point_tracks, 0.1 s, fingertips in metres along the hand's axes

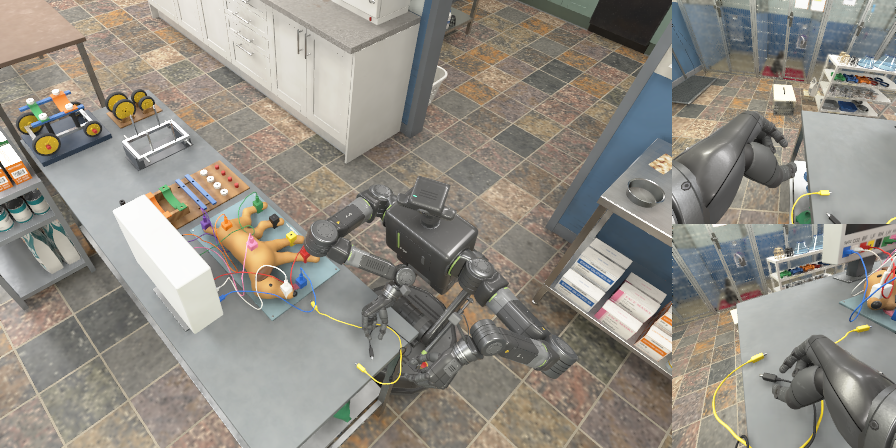R 129 371 1529, 3 100 8, -100 4 -9, 9, tips 14 29 125, 15 64 125, 6 43 74, -10 40 66, -22 39 59. L 205 392 1246, -63 23 74, 45 -66 60, 15, tips 15 -26 124, 15 -68 126, 6 -43 74, -10 -40 66, -21 -39 59. Base. Camera 1446, 5 -65 -76
0: (372.9, 299.5, 1.519)
1: (378.3, 334.8, 1.530)
2: (369.5, 335.4, 1.527)
3 thumb: (0.014, 0.029, 0.125)
4 index: (0.015, 0.064, 0.125)
5 middle: (0.006, 0.043, 0.074)
6 ring: (-0.010, 0.040, 0.066)
7 little: (-0.022, 0.039, 0.059)
10: (446.9, 368.0, 1.157)
11: (413.1, 362.6, 1.256)
12: (408.5, 373.6, 1.235)
13 thumb: (0.015, -0.026, 0.124)
14 index: (0.015, -0.068, 0.126)
15 middle: (0.006, -0.043, 0.074)
16 ring: (-0.010, -0.040, 0.066)
17 little: (-0.021, -0.039, 0.059)
base: (0.000, 0.000, 0.000)

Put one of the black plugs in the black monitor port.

0: (371.0, 304.4, 1.515)
1: (376.6, 339.7, 1.527)
2: (367.8, 340.3, 1.524)
3 thumb: (0.015, 0.030, 0.124)
5 middle: (0.006, 0.044, 0.075)
10: (446.8, 368.0, 1.157)
11: (413.0, 362.6, 1.256)
12: (408.4, 373.7, 1.235)
14 index: (0.015, -0.067, 0.125)
15 middle: (0.006, -0.044, 0.073)
16 ring: (-0.010, -0.041, 0.066)
